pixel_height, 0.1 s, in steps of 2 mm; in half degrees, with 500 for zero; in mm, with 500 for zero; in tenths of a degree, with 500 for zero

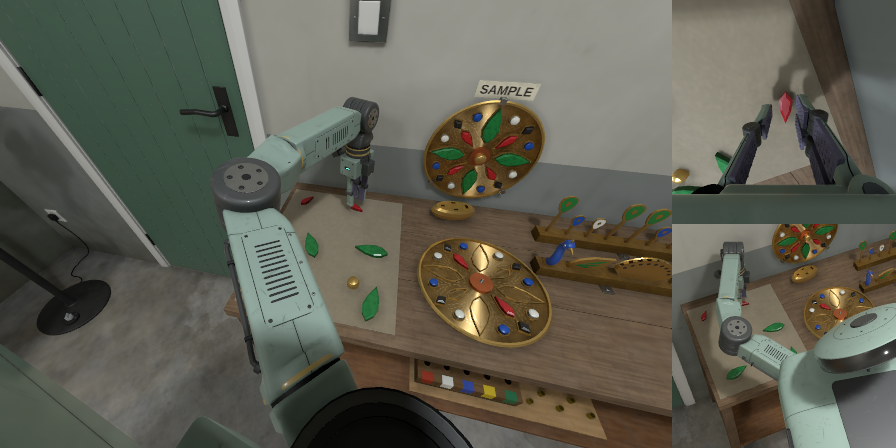R 56 479 607, 0 100 0, 65 0 76, 30. Base. Camera 1307, 0 70 72, 100 0 0

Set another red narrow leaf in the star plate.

R354197413 B500500500
